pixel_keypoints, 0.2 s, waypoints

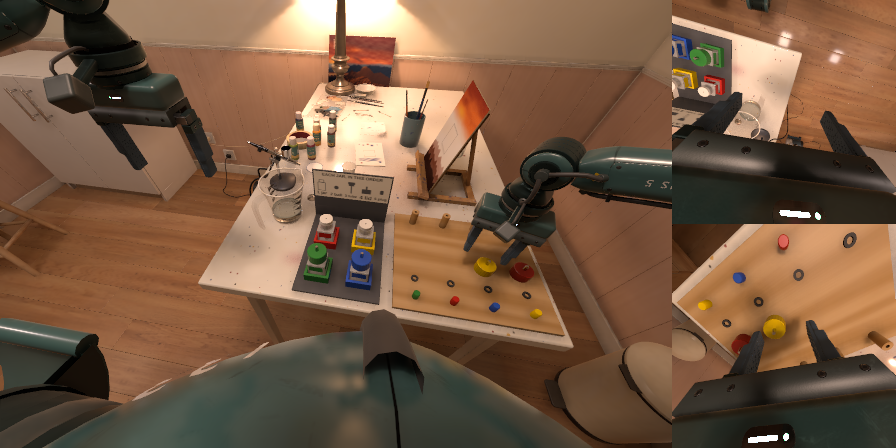R 307 56 507, 0 67 74, -88 -35 33, 60. L -252 -93 384, 0 67 74, -99 -12 11, 110. Base. Camera 492, 0 -67 -74

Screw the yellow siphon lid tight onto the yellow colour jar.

R687485524676550535635540506 L288281500 B500500500
